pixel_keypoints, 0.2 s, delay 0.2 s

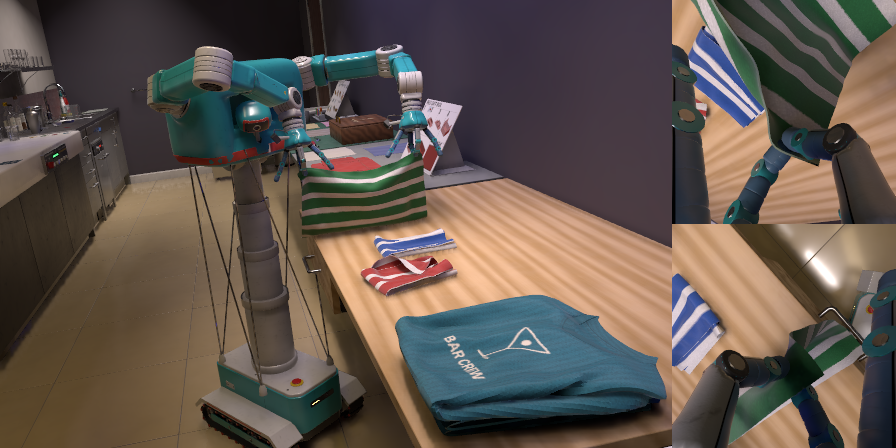R -90 -146 1738, 24 97 -1, -12 4 99, 0, tips 0 -4 119, 83 0 119, 0 4 120, -79 0 121. L 235 -205 1784, 7 100 -4, -16 5 99, 0, tips 0 8 121, 83 0 119, 0 -2 117, -76 0 122. Base. Camera 1357, -11 -95 -29

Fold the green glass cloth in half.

R460376488470435484470438489t500520484i503500498m500469469r500500500 L579349488581409486583407485t500478482i502500499m500525475r500500500 B500500500
